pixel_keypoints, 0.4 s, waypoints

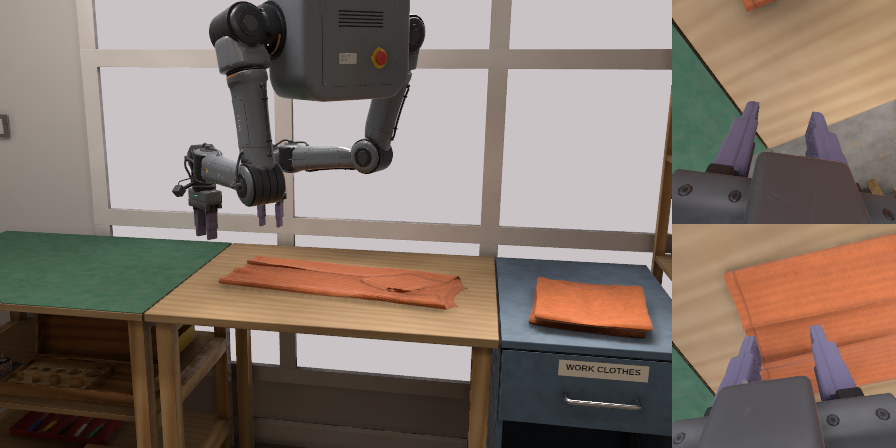R -204 -5 2239, 2 97 24, 94 6 -34, 48. L -355 25 1959, 1 97 23, 66 17 -73, 46. Base. Camera 1478, 0 -97 -24

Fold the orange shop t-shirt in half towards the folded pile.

R423450516416505515435506515 L381457543394520545375516540 B500500500
